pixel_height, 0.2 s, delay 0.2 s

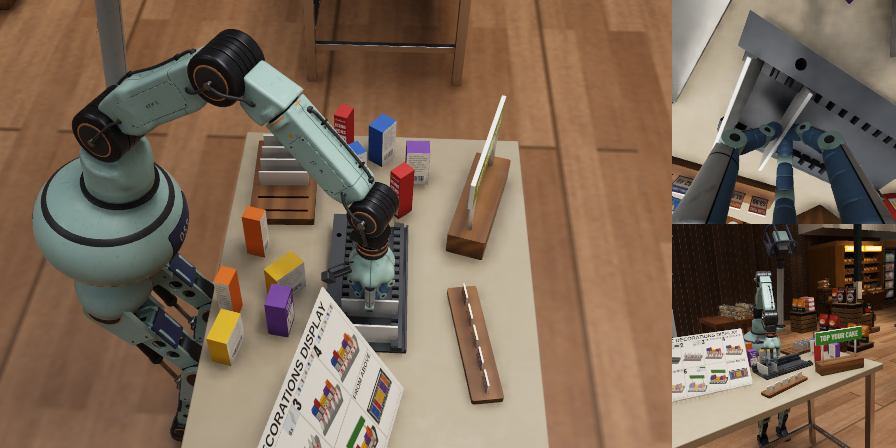R 38 1332 962, -1 100 -6, 8 6 100, 2, tips 0 -11 147, 6 5 145, -6 5 146. Base. Camera 1389, -2 75 66, 100 2 0

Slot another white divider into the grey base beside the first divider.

R369300055500500500522t500488499i509504500m489506500
